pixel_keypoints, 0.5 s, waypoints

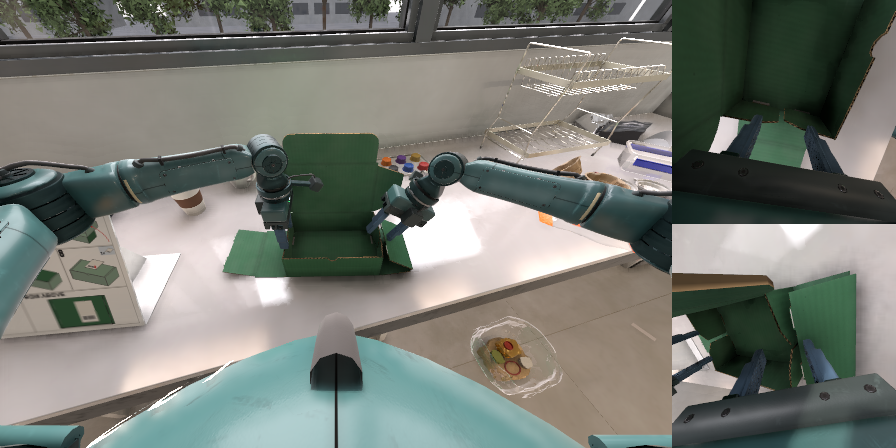R 114 19 562, -50 61 62, 87 33 38, 53. L -124 23 553, 0 70 71, 2 71 -70, 59. Base. Head 0 46. Camera 1325, 0 -70 -72

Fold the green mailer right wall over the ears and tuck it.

R566458493527504510549514495 L441462524447538515451500523 B500500500
